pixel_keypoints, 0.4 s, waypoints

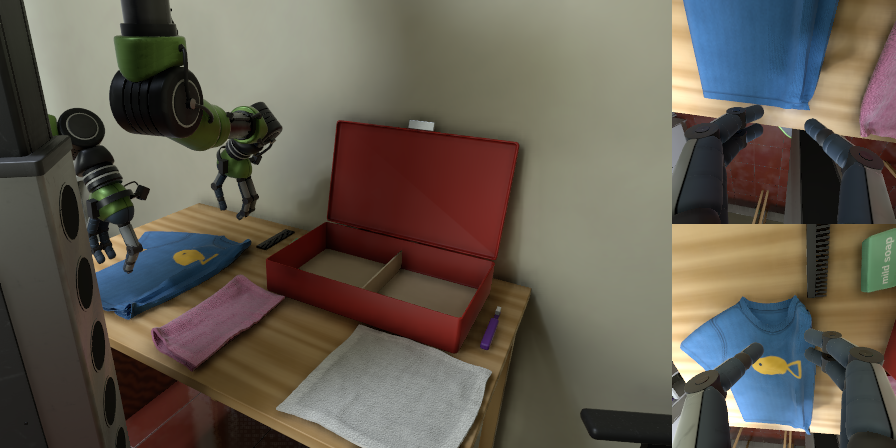R -251 -38 1147, -12 89 43, 86 31 -41, 45, tips 0 -32 145, 12 30 147, -12 30 146. L -415 66 888, -12 89 44, 86 31 -41, 45, tips 0 32 145, 12 -30 147, -12 -31 147. Base. Camera 527, 2 -92 -39

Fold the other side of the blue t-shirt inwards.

R367393528361459524382467519t500500500i500499500m500500500 L245443546267537534245524539t500499500i500501500m500500500 B500500500
